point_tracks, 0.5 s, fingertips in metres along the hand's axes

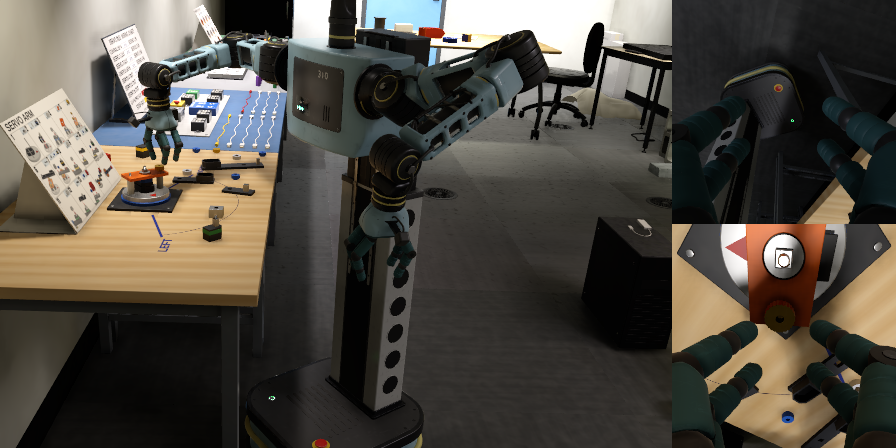R -471 -187 1892, 0 90 43, -72 -30 63, 36, tips 18 -26 131, 19 26 131, -19 26 131, -19 -26 131. L 75 78 1263, -11 85 52, -95 6 -29, 54, tips 19 35 131, 19 -35 131, -19 -35 131, -19 35 131. Base. Camera 674, 6 -93 -37
0: (158.7, 112.2, 1.841)
1: (169.2, 157.2, 1.875)
2: (157.7, 152.4, 1.910)
3 thumb: (0.018, -0.026, 0.131)
4 index: (0.019, 0.026, 0.131)
5 middle: (-0.019, 0.026, 0.131)
6 ring: (-0.019, -0.026, 0.131)
10: (385.4, 209.6, 1.201)
11: (356.6, 267.2, 1.252)
12: (394.6, 264.2, 1.274)
13 thumb: (0.019, 0.035, 0.131)
14 index: (0.019, -0.035, 0.131)
15 middle: (-0.019, -0.035, 0.131)
16 ring: (-0.019, 0.035, 0.131)
base: (0.000, 0.000, 0.000)

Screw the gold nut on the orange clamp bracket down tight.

0: (158.0, 109.8, 1.838)
1: (169.3, 154.4, 1.876)
2: (155.3, 150.3, 1.904)
10: (385.4, 209.5, 1.201)
11: (356.5, 267.2, 1.252)
12: (394.6, 264.2, 1.274)
14 index: (0.019, -0.035, 0.132)
15 middle: (-0.019, -0.035, 0.132)
16 ring: (-0.019, 0.035, 0.132)
